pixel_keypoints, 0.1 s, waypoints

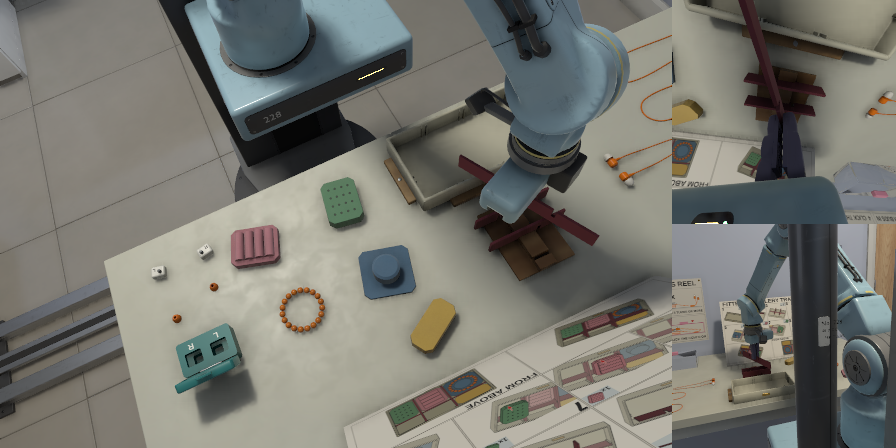R 228 -38 612, 15 45 88, 66 -71 25, 2. Base. Camera 1419, -13 -44 -89

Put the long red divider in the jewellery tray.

R699336519673436519686427512
